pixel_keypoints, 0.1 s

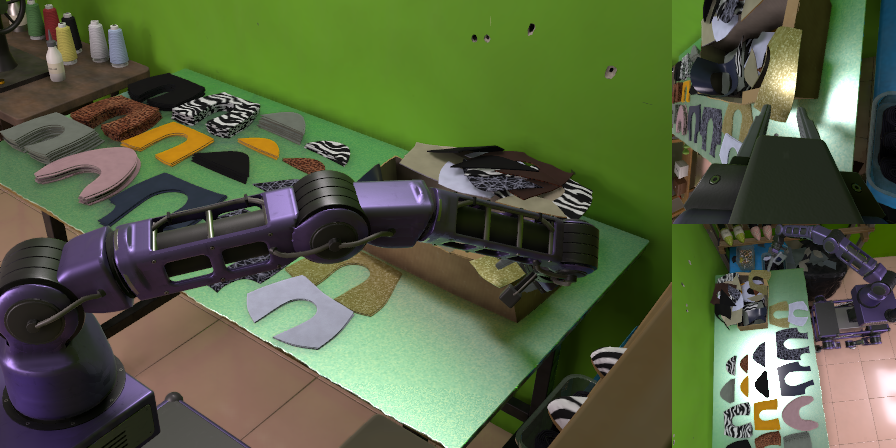R 290 85 1360, -13 21 97, 61 79 -9, 38. Camera 943, 0 -84 -55

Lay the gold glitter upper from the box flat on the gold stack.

R695563513660558512680601512
